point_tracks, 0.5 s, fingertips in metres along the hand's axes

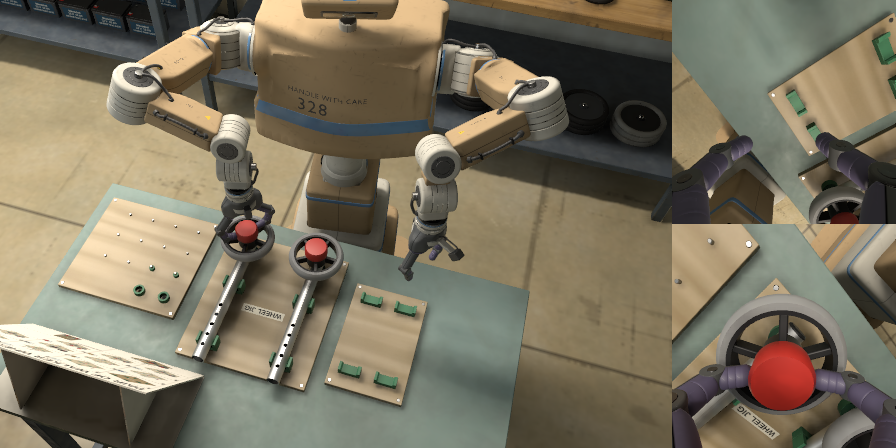R -205 21 1537, 0 59 81, 88 -38 27, 45, tips 0 -33 130, 0 29 128. L 179 86 1393, -1 59 81, -73 54 -41, 57, tips 0 37 146, 0 -36 147. Base. Camera 1344, 1 -59 -81
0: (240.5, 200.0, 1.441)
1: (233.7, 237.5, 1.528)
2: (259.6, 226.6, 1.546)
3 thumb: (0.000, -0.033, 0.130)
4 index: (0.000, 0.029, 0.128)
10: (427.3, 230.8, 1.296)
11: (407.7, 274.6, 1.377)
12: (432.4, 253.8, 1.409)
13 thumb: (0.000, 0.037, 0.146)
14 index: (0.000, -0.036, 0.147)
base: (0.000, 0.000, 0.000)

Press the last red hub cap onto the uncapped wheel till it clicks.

0: (239.4, 198.3, 1.436)
1: (235.7, 234.5, 1.526)
2: (255.6, 226.2, 1.540)
3 thumb: (0.000, -0.013, 0.123)
4 index: (0.000, -0.001, 0.115)
10: (426.9, 231.2, 1.296)
11: (407.2, 275.0, 1.377)
12: (432.2, 254.0, 1.408)
14 index: (0.000, -0.037, 0.147)
